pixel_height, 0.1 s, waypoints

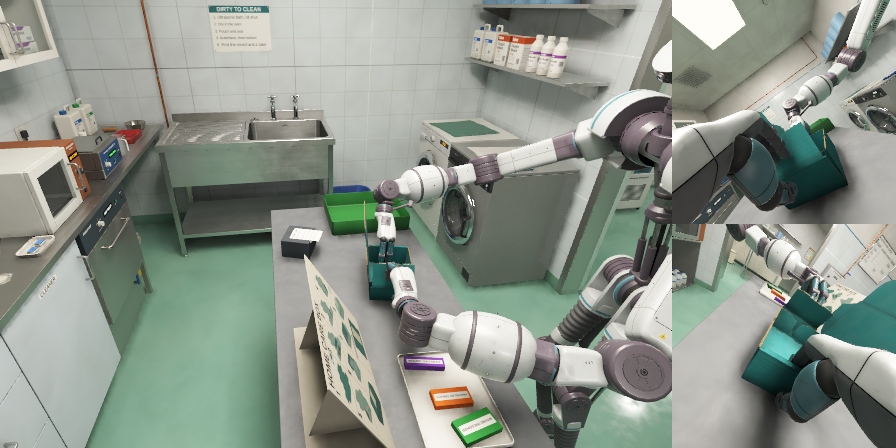R 191 823 1188, -4 99 -12, -13 -12 -98, 4, tips 22 49 151, 30 73 153, 6 75 154. L 185 747 919, -12 72 68, 8 69 -72, 41, tips 21 -28 153, 30 -88 154, 6 -90 155. Base. Camera 843, 0 50 87, 100 -1 0

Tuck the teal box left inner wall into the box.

R384260006501500499496t502519492i499488495m500492496 L391284092510507501508t500506500i500491500m499497500 B500500500
